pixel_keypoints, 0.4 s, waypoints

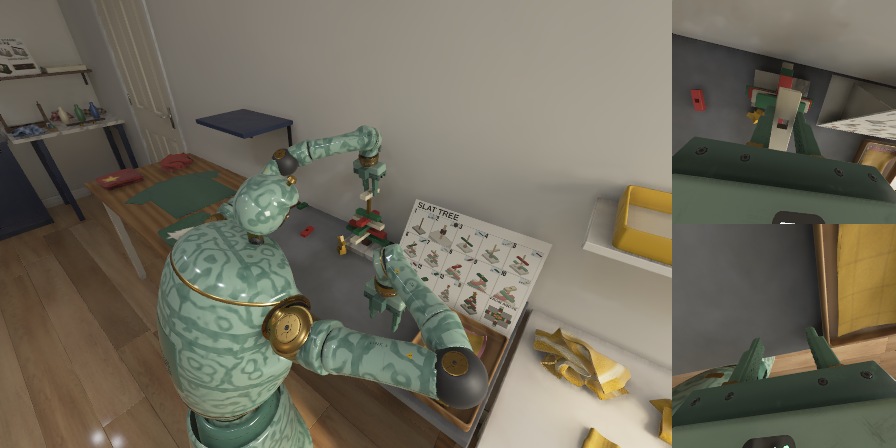R 131 265 847, 1 84 55, 75 36 -55, 59. L 130 -123 1143, 13 75 64, 75 35 -56, 27. Base. Camera 789, -1 -84 -55

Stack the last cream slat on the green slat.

R550595500 L532410504537454506530450501 B500500500
